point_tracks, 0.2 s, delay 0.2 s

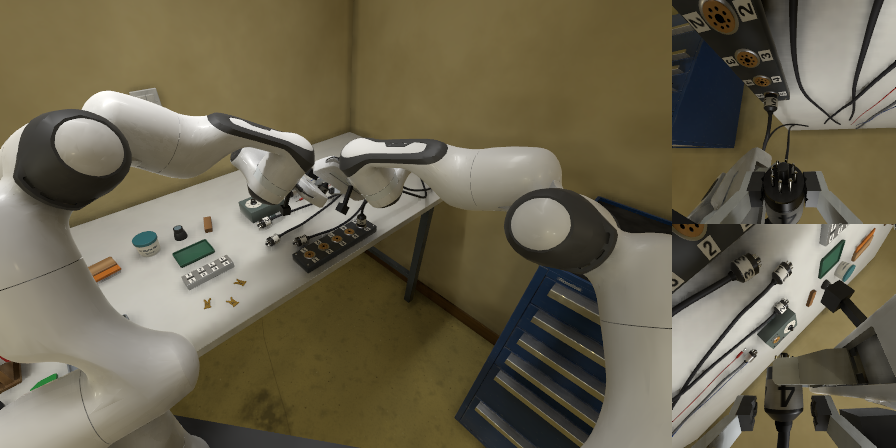R -28 -112 940, -77 23 60, -64 -34 -69, 45. L -53 -95 948, 65 31 69, -49 -52 70, 31. Camera 1528, 0 -79 -61
0: (358.0, 173.0, 0.869)
1: (332.6, 190.4, 0.963)
2: (318.3, 181.2, 0.918)
10: (287.5, 175.5, 0.865)
11: (313.9, 188.0, 0.966)
12: (321.5, 195.6, 0.930)

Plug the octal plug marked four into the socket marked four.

0: (355.4, 174.1, 0.873)
1: (330.3, 191.0, 0.968)
2: (316.0, 181.9, 0.923)
10: (287.6, 175.6, 0.865)
11: (316.2, 190.3, 0.955)
12: (319.2, 193.2, 0.941)
